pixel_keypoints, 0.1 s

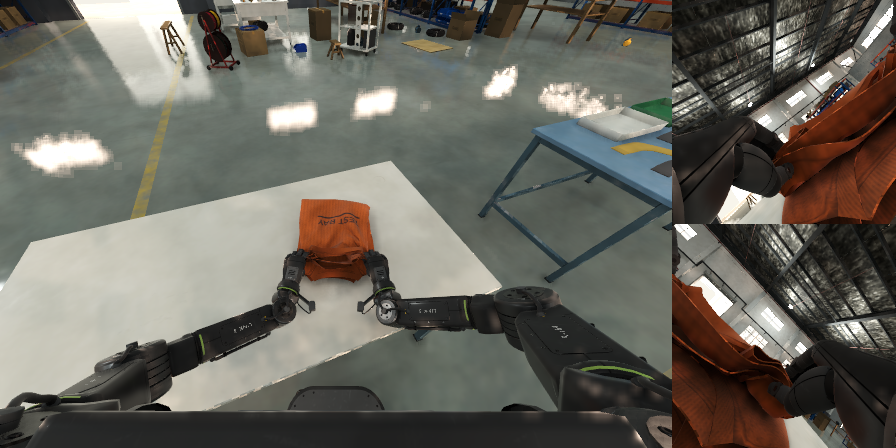R 104 119 756, -14 -17 98, -11 -98 -18, 0, tips 22 41 101, 16 55 107, 3 47 104, -11 43 103, -23 44 92. L -106 118 757, 12 -16 98, -11 98 17, 0, tips 14 -41 100, 19 -56 107, 4 -53 107, -11 -44 103, -24 -45 92. Base. Head 0 50. Camera 1540, 0 -64 -77

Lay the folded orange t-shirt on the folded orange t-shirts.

R541571503530555502529547502t497525483i501473488m501491495l500500500 L457571502468554501468549503t504477485i497527488m500514494r500500500l500500500 B500500500
